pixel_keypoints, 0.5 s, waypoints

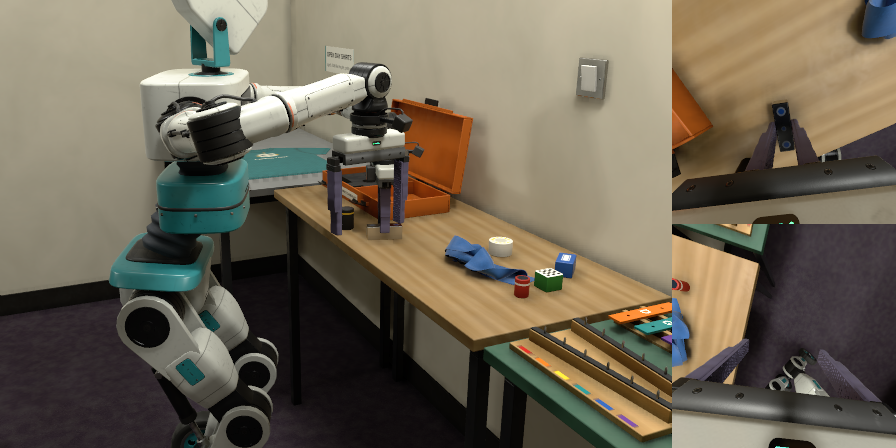R 60 -4 1299, 0 95 30, -85 16 -49, 128. L 122 5 1786, 1 95 30, 7 30 -95, 27. Base. Camera 576, -1 -95 -30

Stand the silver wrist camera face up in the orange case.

R532401500 L547396490548469493545462489
